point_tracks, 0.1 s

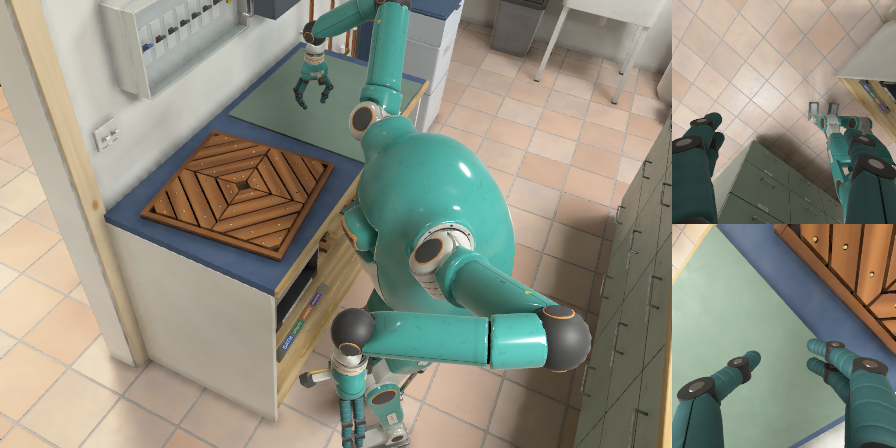R -74 -397 1861, -5 70 71, -91 26 -32, 49, tips 0 -34 145, 12 33 147, -12 32 147. L 12 328 1059, -6 69 72, -24 -71 66, 126, tips 0 75 145, 12 -74 147, -12 -74 147. Base. Camera 1209, 6 -70 -71
0: (313.1, 66.9, 1.776)
1: (322.1, 98.0, 1.872)
2: (302.2, 102.1, 1.850)
3: (0.000, -0.034, 0.145)
4: (0.012, 0.033, 0.147)
5: (-0.012, 0.032, 0.147)
10: (346.9, 368.3, 0.973)
11: (332.4, 366.9, 1.108)
12: (352.0, 439.9, 1.011)
13: (0.000, 0.075, 0.145)
14: (0.012, -0.074, 0.147)
15: (-0.012, -0.074, 0.147)
base: (0.000, 0.000, 0.000)

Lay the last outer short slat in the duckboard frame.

done
